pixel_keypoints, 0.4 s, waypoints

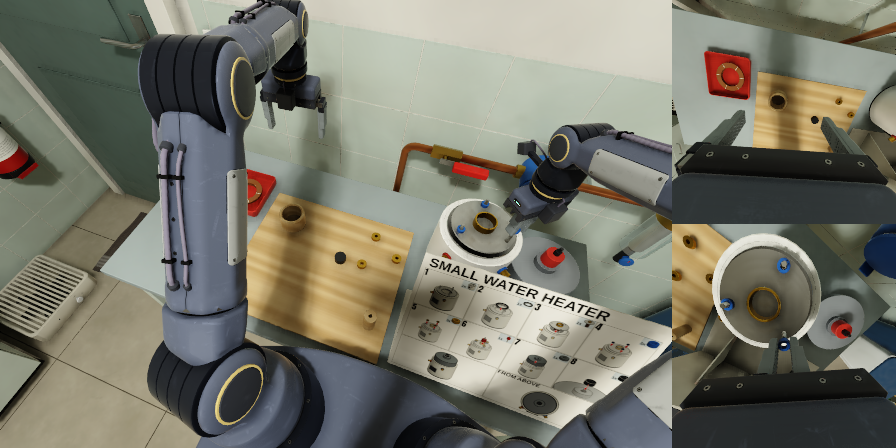R 381 7 696, 0 57 82, 94 -27 18, 17. L -90 -221 755, 0 57 82, 96 22 -15, 110. Base. Head 20 56. Camera 812, 0 -56 -83

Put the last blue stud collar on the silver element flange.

R701463539668517535678512533 L454281500487362501433347499 B500500500 E499500
